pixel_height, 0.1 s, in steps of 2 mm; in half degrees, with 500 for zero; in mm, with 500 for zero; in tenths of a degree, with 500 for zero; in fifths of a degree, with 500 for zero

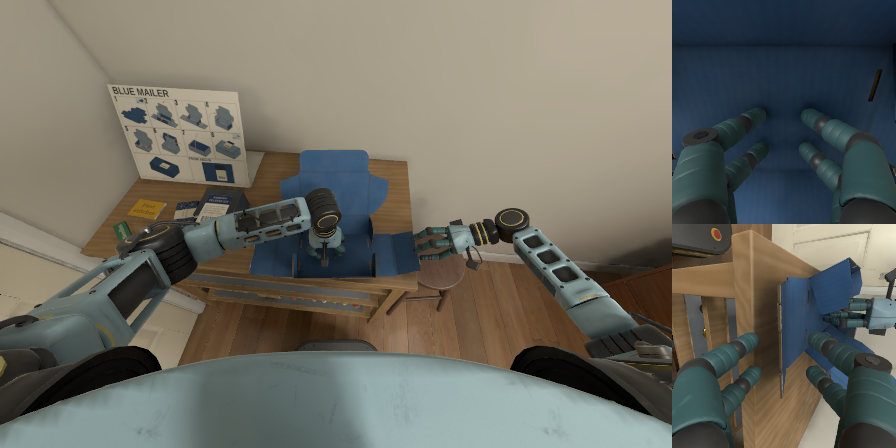R 244 585 285, -85 53 -1, -53 -85 0, 44, tips 18 -30 131, 19 30 131, -19 30 131, -19 -31 131. L -28 607 289, 0 100 4, -100 0 0, 31, tips 19 23 131, 19 -24 131, -19 -22 131, -19 23 131. Base. Head 0 58. Camera 1426, 0 85 53, 100 0 0

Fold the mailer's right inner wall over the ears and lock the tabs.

R412247417500500501502t500500500i500501500m500500500r500500500 L326250404501499501507t500499500i500491502m500500500r500500500 B500500500
